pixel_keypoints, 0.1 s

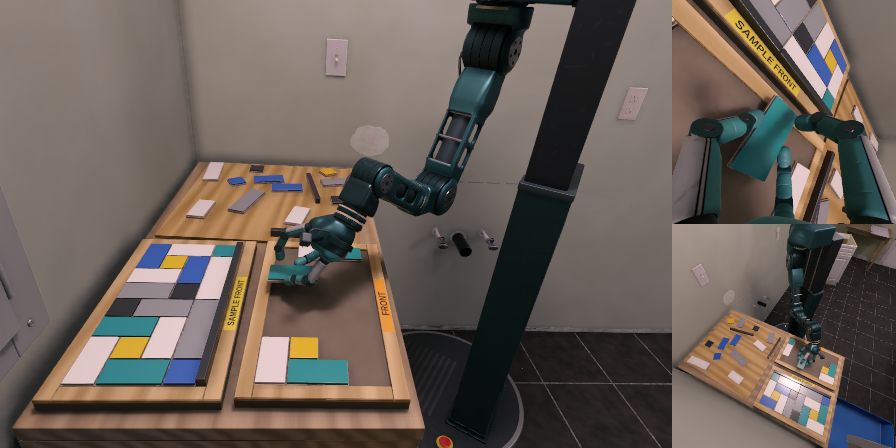R -94 81 832, -74 49 46, -13 -78 62, 46, tips 0 -35 152, 20 12 149, -31 18 152. Base. Camera 565, 6 -87 -49

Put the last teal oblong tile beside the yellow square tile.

R499543438454605444452570436t500508498i500500500m510494497 B500500500
